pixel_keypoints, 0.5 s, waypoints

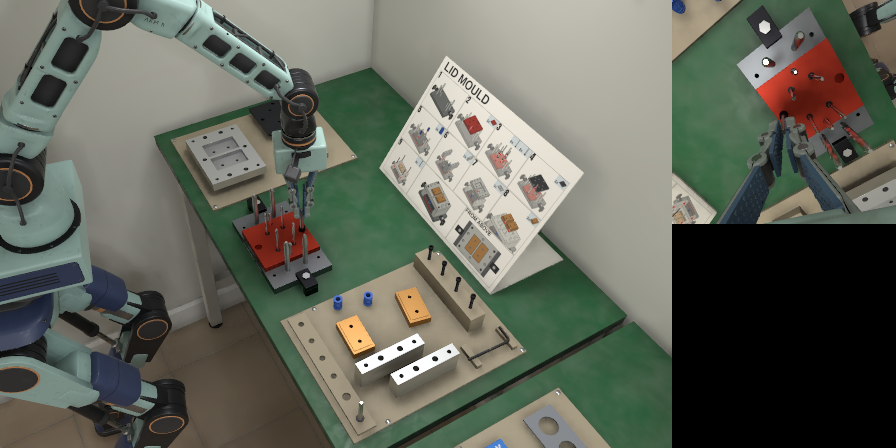R -70 -33 1357, -1 68 73, -99 11 -12, 6. Base. Camera 1059, 1 -68 -73

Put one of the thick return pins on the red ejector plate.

R463411502470476502460478502
